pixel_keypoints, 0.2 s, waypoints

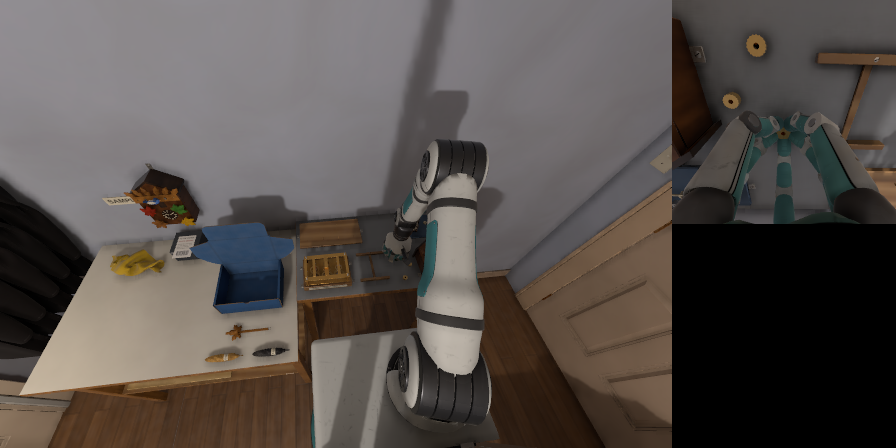R 242 135 1064, 0 62 78, -69 -57 45, 12, tips 0 -14 146, 12 -4 146, 8 11 147, -8 12 146, -14 -5 146. Base. Camera 1829, 0 -62 -78

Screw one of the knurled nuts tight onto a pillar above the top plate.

R557522473554548479549545471t500509496i489504494m494490493r507489493l513504493 B500500500
